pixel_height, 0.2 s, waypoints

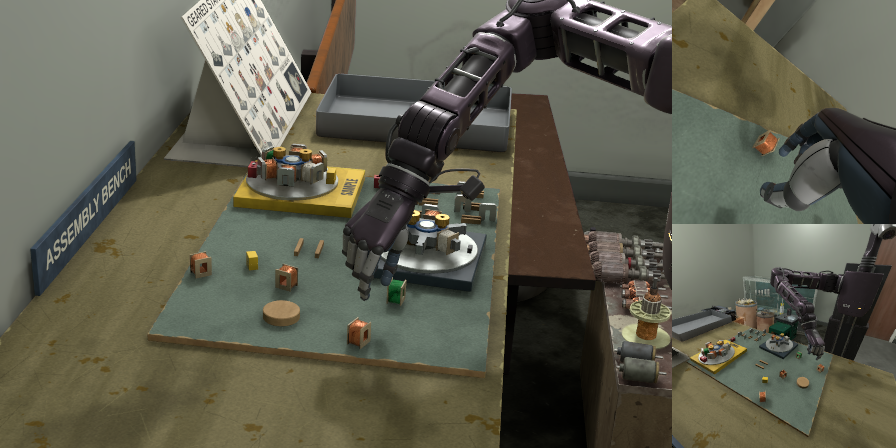R 68 665 1229, -9 99 6, -58 0 -82, 20, tips 13 16 104, 13 62 105, 5 37 62, -8 34 55, -18 33 50. Base. Camera 734, 1 43 90, 100 -3 0

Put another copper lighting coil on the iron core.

R354307057504496505499t500500500i500501500m500500499r500500500l500500500 B500500500
